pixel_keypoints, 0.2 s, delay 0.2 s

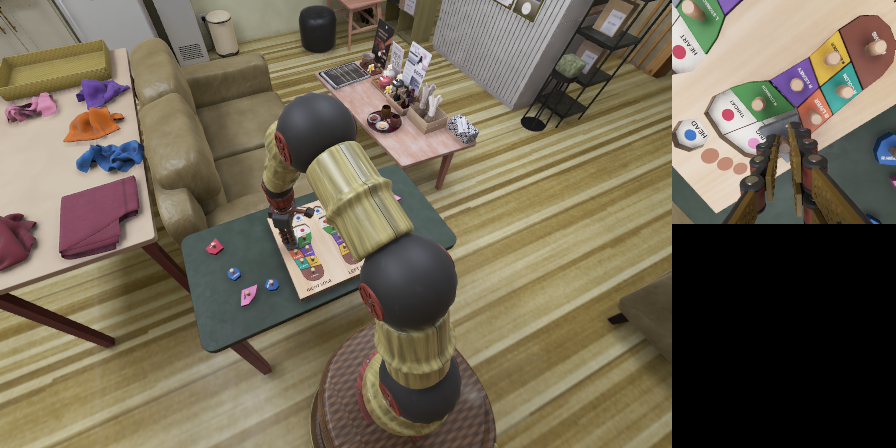R -156 48 1046, 0 56 83, -12 82 -56, 10. Base. Camera 967, 0 -56 -83

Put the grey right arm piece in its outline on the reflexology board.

R449489502455516499454523504 B500500500
